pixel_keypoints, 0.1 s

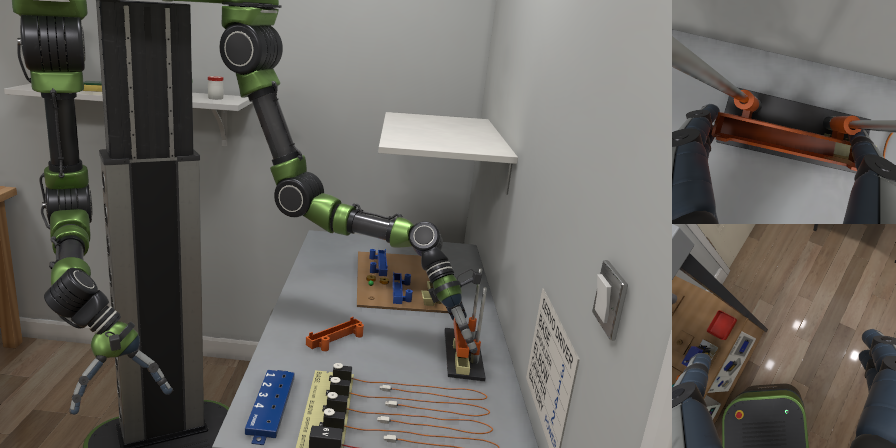R -420 347 1206, 16 98 -14, -90 9 -42, 126, tips 0 -88 137, 12 87 139, -12 87 139. L 307 253 1457, 41 86 30, 2 32 -95, 126, tips 0 81 142, 12 -76 145, -12 -81 143. Base. Camera 1556, 5 -94 -33

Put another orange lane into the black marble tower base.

R280670500t500500500i500500500m500500499 L609590499634676499622632499t500502498i500497499m500497498 B500500500
